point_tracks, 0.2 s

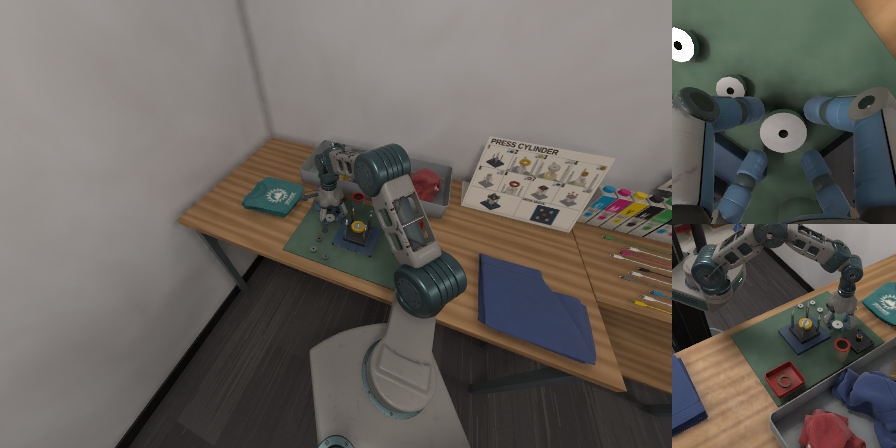R -26 -35 936, 0 65 76, 40 -70 59, 54, tips 0 -37 157, 37 0 157, 0 36 157, -36 0 158. Base. Camera 733, 0 -65 -76
0: (328.1, 193.1, 0.844)
1: (325.1, 220.7, 0.914)
2: (332.4, 208.8, 0.958)
3: (0.000, -0.037, 0.157)
4: (0.037, 0.000, 0.157)
5: (0.000, 0.036, 0.157)
6: (-0.036, 0.000, 0.158)
base: (0.000, 0.000, 0.000)

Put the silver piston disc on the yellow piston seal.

0: (328.1, 194.2, 0.849)
1: (325.1, 221.7, 0.918)
2: (332.3, 209.7, 0.962)
6: (-0.037, 0.000, 0.158)
